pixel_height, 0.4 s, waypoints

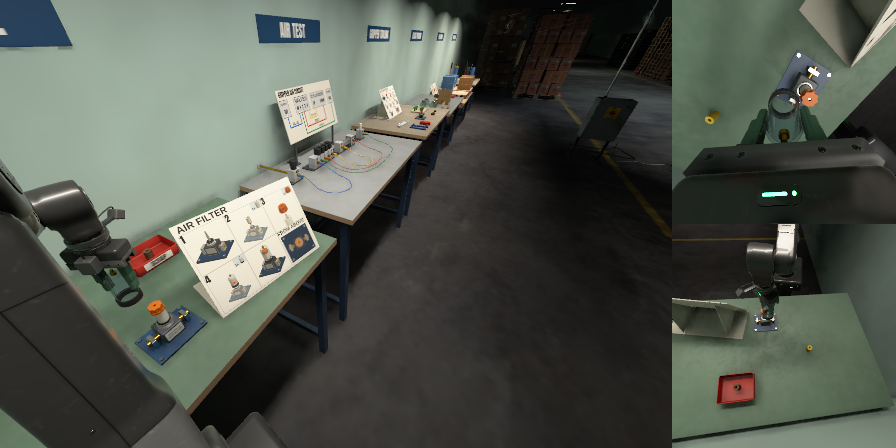R -513 475 414, -1 100 0, 100 1 9, 46. Base. Camera 677, 0 58 81, 100 0 0

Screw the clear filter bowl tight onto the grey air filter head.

R142287192500443500490 B500500500
